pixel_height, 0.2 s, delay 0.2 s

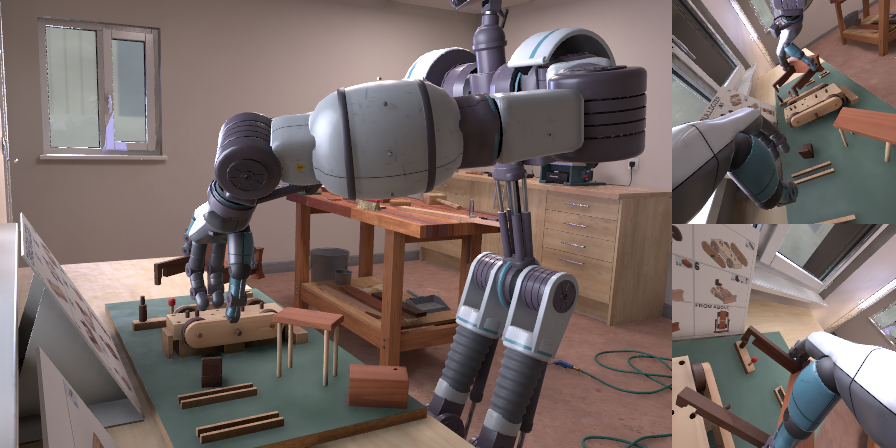R -240 276 1243, 7 99 11, -88 1 47, 119, tips 21 -24 146, 31 139 149, 6 138 150. L -161 252 844, -1 100 1, 61 1 -79, 50, tips 21 -23 153, 34 -93 155, 9 -93 154. Base. Camera 437, 0 15 99, 100 -3 0

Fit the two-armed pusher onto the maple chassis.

R252270150500548499500t499523506i499479506m500489502 L220300186500500500500t500499500i500500500m500500500 B500500500
